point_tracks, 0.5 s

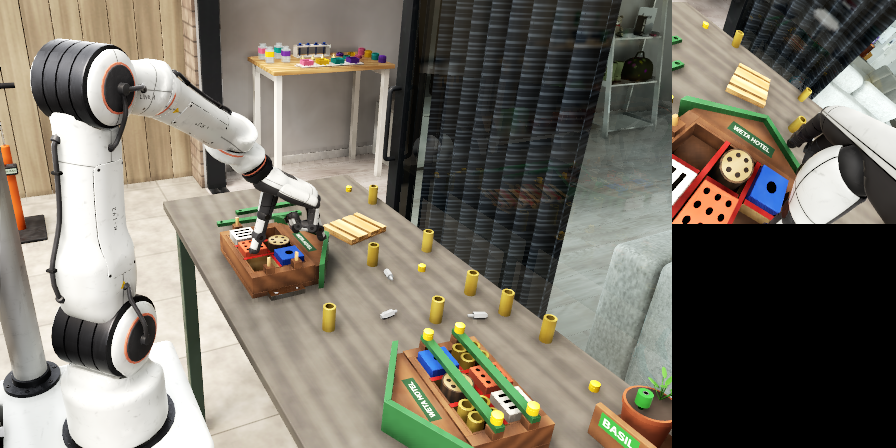R -103 35 1331, -4 90 44, 89 -16 42, 97, tips 21 -15 176, 22 146 177, 9 61 111, -14 57 94, -30 55 84. Base. Camera 720, 4 -90 -44
0: (289.2, 189.1, 1.279)
1: (263.9, 243.5, 1.307)
2: (312.5, 234.3, 1.356)
3: (0.021, -0.015, 0.176)
4: (0.022, 0.146, 0.177)
5: (0.009, 0.061, 0.111)
6: (-0.014, 0.057, 0.094)
7: (-0.030, 0.055, 0.084)
base: (0.000, 0.000, 0.000)

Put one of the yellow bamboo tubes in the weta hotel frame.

0: (304.6, 189.7, 1.264)
1: (282.5, 243.9, 1.296)
2: (323.6, 236.1, 1.338)
3: (0.021, 0.001, 0.177)
4: (0.022, 0.137, 0.178)
5: (0.009, 0.062, 0.106)
6: (-0.014, 0.056, 0.093)
